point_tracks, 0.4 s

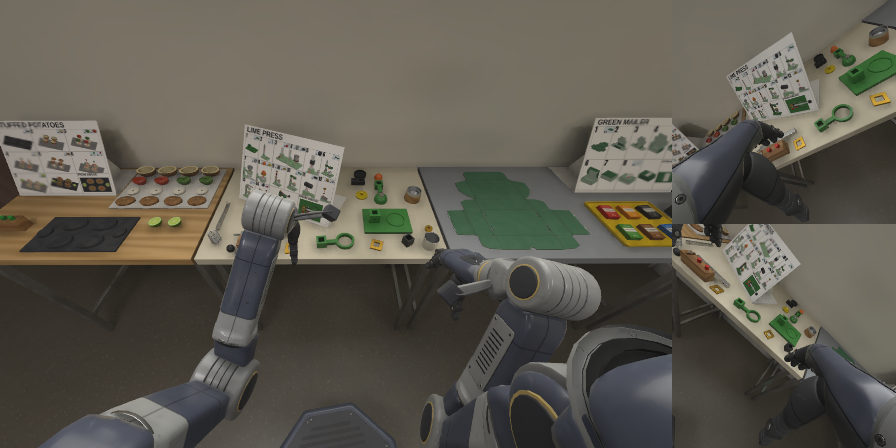R 227 135 529, 0 67 74, -15 -73 67, 96, tips 15 -12 123, 21 106 124, 4 106 125, -13 107 122, -28 104 102. L -106 41 620, 0 67 74, 15 73 -67, 96, tips 15 12 123, 21 -106 124, 4 -106 125, -13 -107 122, -28 -104 102. Base. Head -8 48. Camera 714, 0 -67 -74
0: (463.1, 253.8, 0.440)
1: (454.2, 312.9, 0.490)
2: (430.6, 263.6, 0.568)
3: (0.015, -0.012, 0.123)
4: (0.021, 0.106, 0.124)
5: (0.004, 0.106, 0.125)
6: (-0.013, 0.107, 0.122)
7: (-0.028, 0.104, 0.102)
10: (285.4, 204.2, 0.531)
11: (293.3, 258.4, 0.581)
12: (291.8, 222.3, 0.658)
13: (0.015, 0.012, 0.123)
14: (0.021, -0.106, 0.124)
15: (0.004, -0.106, 0.125)
16: (-0.013, -0.107, 0.122)
17: (-0.028, -0.104, 0.102)
base: (0.000, 0.000, 0.000)
head: (-0.148, 0.833)

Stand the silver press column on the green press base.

0: (460.3, 252.6, 0.444)
1: (452.1, 311.6, 0.494)
2: (428.8, 262.8, 0.571)
10: (284.5, 203.9, 0.535)
11: (292.5, 257.9, 0.585)
12: (291.0, 222.1, 0.663)
base: (0.074, 0.025, -0.036)
